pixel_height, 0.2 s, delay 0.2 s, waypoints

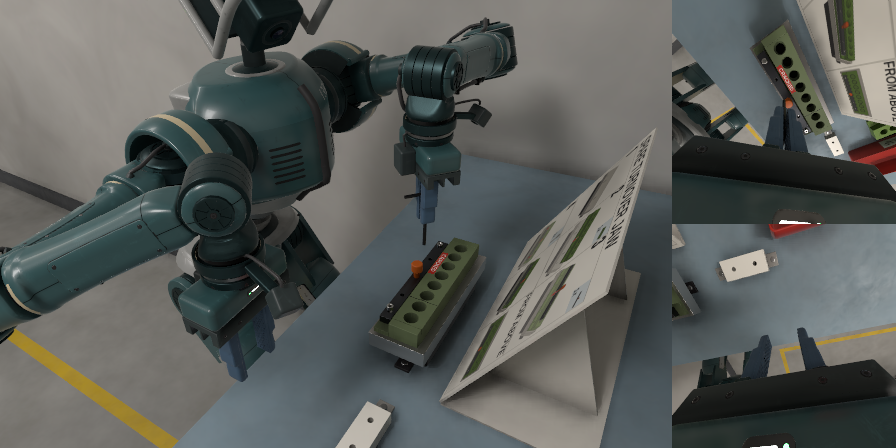R -123 427 390, -1 100 0, -54 0 -84, 38. L 107 402 628, 0 100 2, 23 2 -97, 5. Base. Camera 586, -4 55 83, 100 6 0

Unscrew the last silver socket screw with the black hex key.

R251353160500500500500 L429206185500550501495 B500500500
